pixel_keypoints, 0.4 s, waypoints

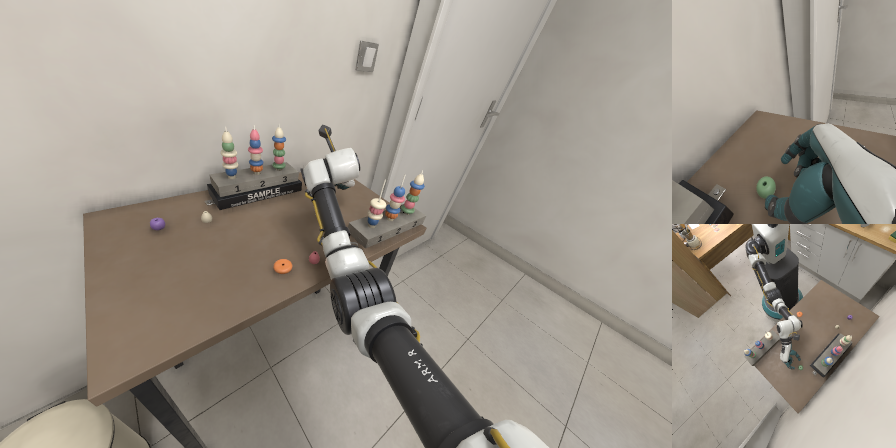R -29 -142 793, -58 23 78, 70 -35 62, 27, tips 15 18 125, 15 76 126, 6 43 74, -10 40 66, -21 39 60. Base. Head -32 24. Camera 430, 14 -79 -60

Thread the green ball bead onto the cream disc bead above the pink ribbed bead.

R504423555t500501500i500499500m500500499r500500500l500500500 B500500500 E499500
